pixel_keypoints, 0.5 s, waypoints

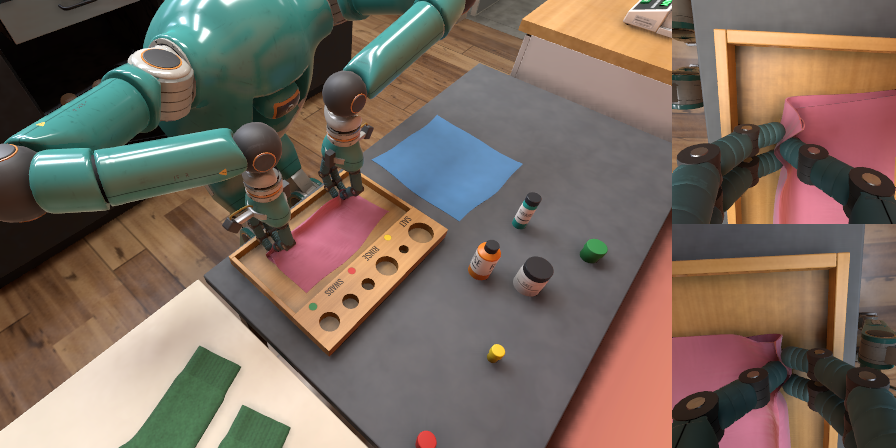R -115 36 763, -1 62 78, -73 -54 42, 0, tips 0 -7 143, 12 6 145, -12 6 145. L 12 -66 839, -1 62 79, 72 55 -42, 0, tips 0 6 143, 12 -7 146, -12 -7 145. Base. Camera 654, 1 -62 -79

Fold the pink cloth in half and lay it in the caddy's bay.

R430462500443532498432519503t500489501i500511501m500511501 L505383499509455497498444502t500512502i500490501m500490501 B500500500
